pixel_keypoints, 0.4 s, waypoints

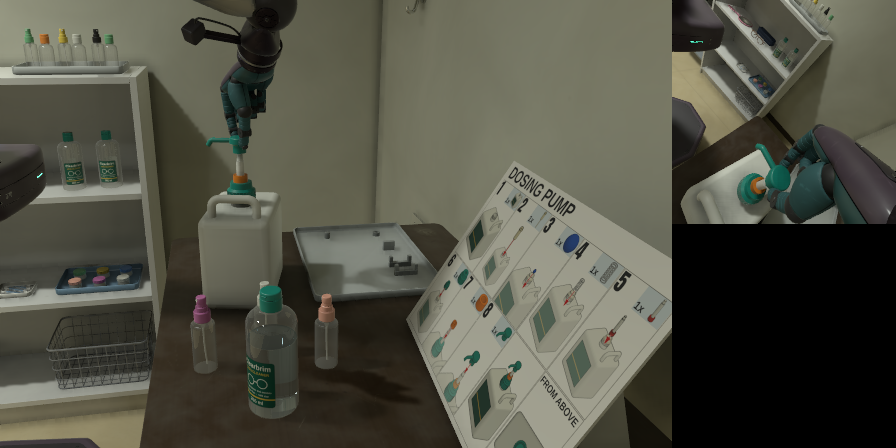R -159 -141 974, -1 94 34, -46 -31 84, 15, tips 16 25 124, 15 65 125, 7 45 63, -10 43 56, -22 41 51. Base. Camera 475, 1 -94 -34

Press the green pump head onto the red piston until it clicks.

R400267503405381510402377497t502524493i504477492m500500500r501499501l501499501 B500500500
